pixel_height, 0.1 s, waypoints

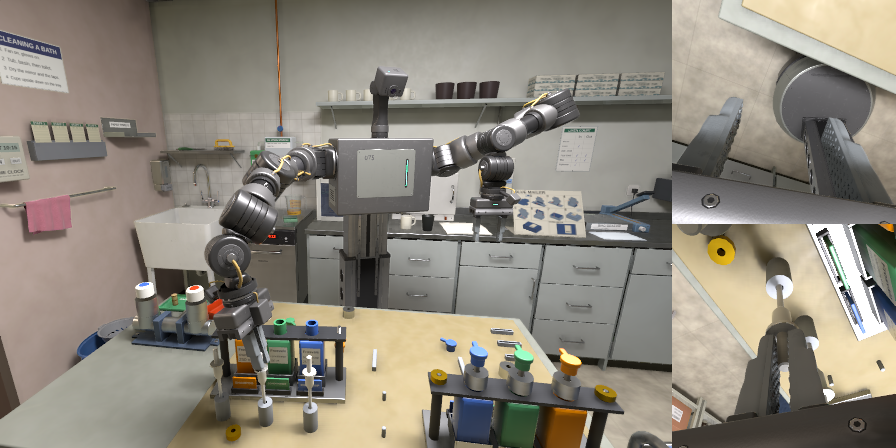R -143 400 536, 24 97 -9, 33 0 94, 8. L 461 291 964, 0 100 0, -100 0 -2, 60. Base. Camera 553, 0 25 97, 100 0 0

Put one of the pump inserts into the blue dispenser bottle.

R260358153500500500492 L486236261500500500500 B500500500
